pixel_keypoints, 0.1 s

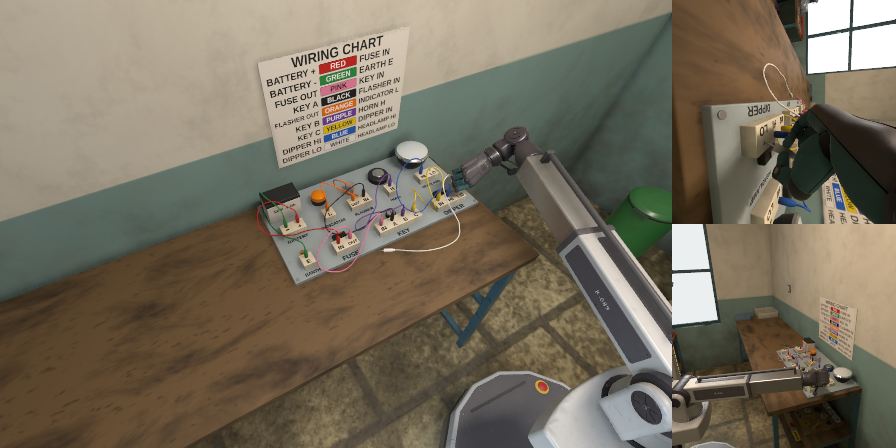R 387 -129 1121, -58 24 78, -54 60 -59, 0, tips 17 37 104, 19 56 103, 7 33 73, -8 30 66, -17 31 59. Base. Camera 841, -3 -65 -76

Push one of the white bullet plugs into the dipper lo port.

R647422500t500501499i500497499m500501504r499500502l500500503 B500500500
